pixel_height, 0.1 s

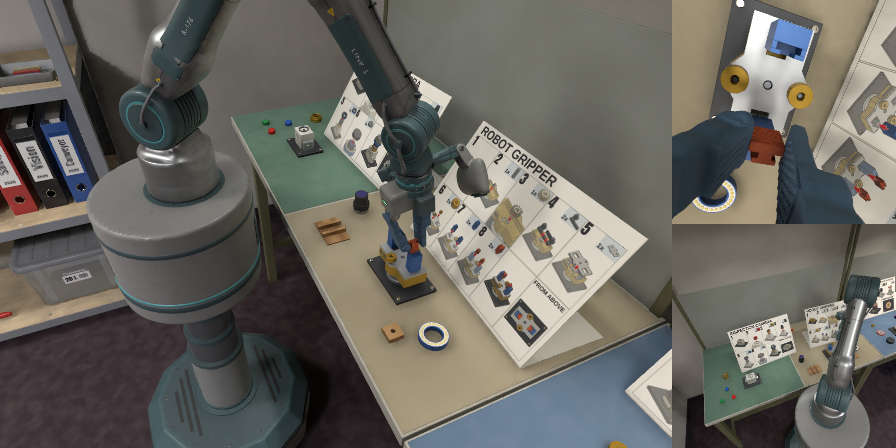R 161 579 661, 17 98 6, 91 -18 38, 22. Base. Camera 706, 0 63 77, 100 0 0

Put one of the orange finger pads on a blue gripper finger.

R416238126500500500495 B500500500
